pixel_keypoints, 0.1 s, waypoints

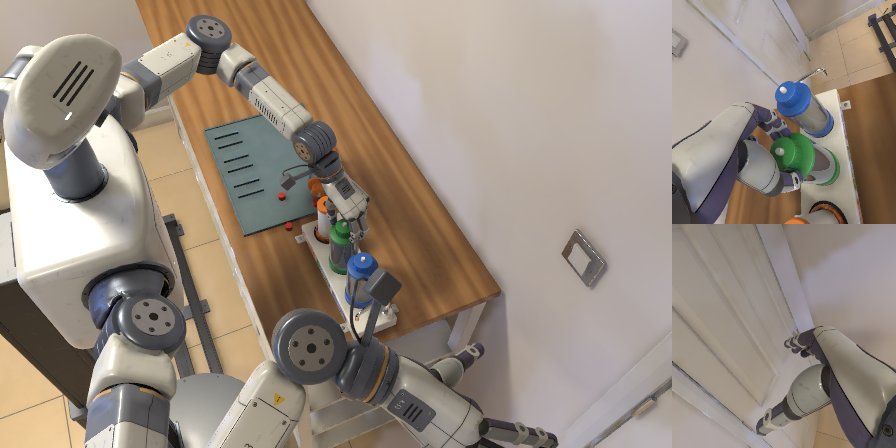R 181 180 616, 81 2 58, 43 66 -62, 96, tips 15 -12 123, 21 106 124, 4 106 125, -13 107 122, -28 104 102. L 19 10 1337, -1 58 81, -73 -56 39, 48, tips 15 -15 125, 24 -78 125, 6 -78 125, -10 -40 66, -21 -39 60. Base. Camera 1269, 1 -59 -81

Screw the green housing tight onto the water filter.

R586781501 L508456500495499495519511505t500499500i500500500m501499500r500500500l500500500
